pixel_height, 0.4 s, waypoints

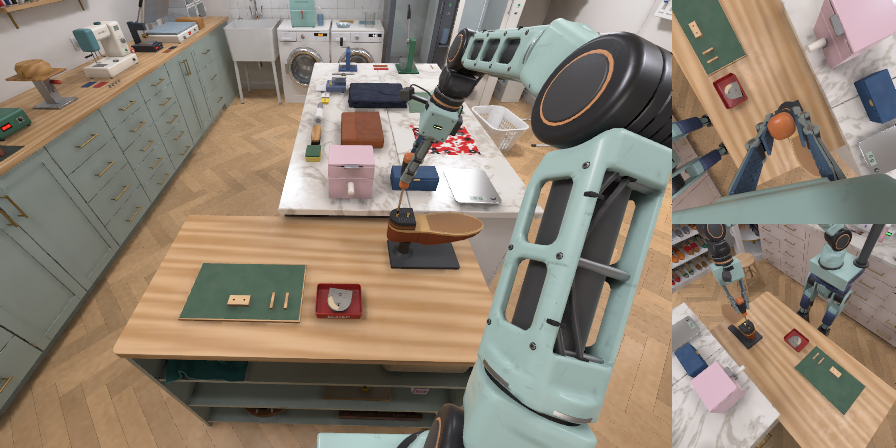R 184 421 634, -23 97 11, 23 -6 97, 32. Base. Camera 765, 0 69 72, 100 0 0

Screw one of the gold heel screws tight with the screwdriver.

R407171339500543501468 B500500500
